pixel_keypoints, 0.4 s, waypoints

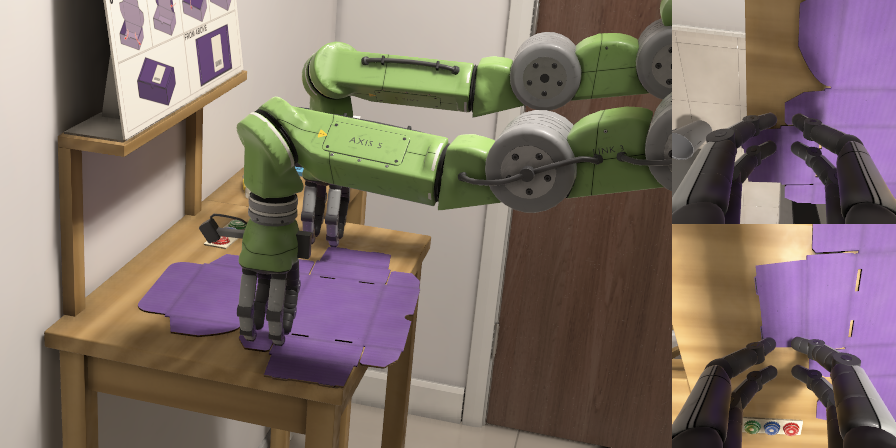R -17 14 1730, -5 93 35, -20 34 -92, 16, tips 19 -16 147, 18 16 147, -18 16 147, -18 -16 146. L -85 131 1418, -6 93 36, 21 -34 92, 16, tips 18 16 147, 18 -16 146, -18 -16 147, -18 17 147. Base. Camera 1498, 6 -93 -36

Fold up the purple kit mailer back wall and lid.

R472416507470520506465531509t500500500i500500500m500500500r500499500 L410554486410676485403693487i500500500m500501500r500500500 B500500500
